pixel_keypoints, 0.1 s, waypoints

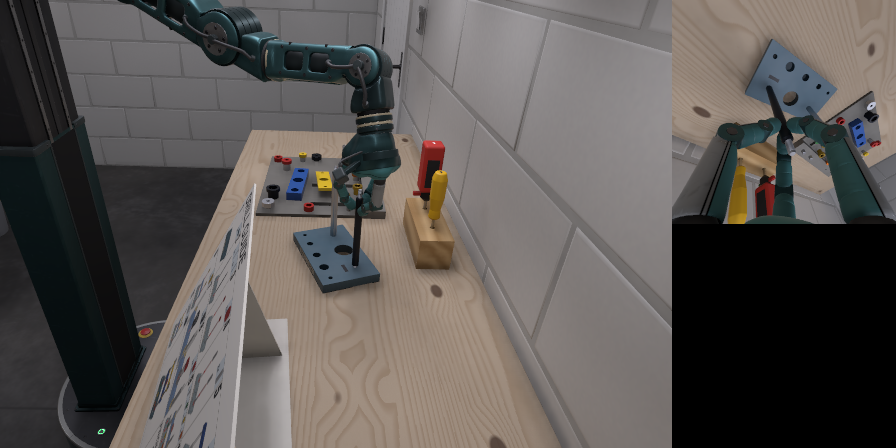R 44 -37 829, -14 69 71, -38 -70 61, 9, tips 0 -13 152, 11 6 152, -11 6 152. Base. Camera 547, 4 -86 -51

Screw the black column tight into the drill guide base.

R525391497521475502522463498t500512494i483490490m516491490 B500500500
